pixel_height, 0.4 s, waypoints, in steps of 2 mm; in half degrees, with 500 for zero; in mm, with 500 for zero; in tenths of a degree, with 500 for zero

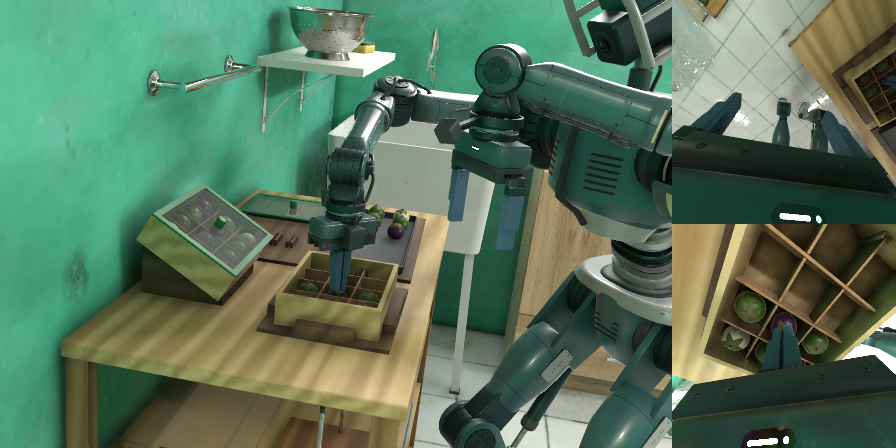R 49 493 1236, 1 100 0, 83 -1 55, 2. L 220 288 971, 0 100 0, -39 0 92, 110. Base. Camera 1318, 3 30 95, 100 -9 0

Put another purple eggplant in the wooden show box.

R337281413500500500512 L478225515 B500500500
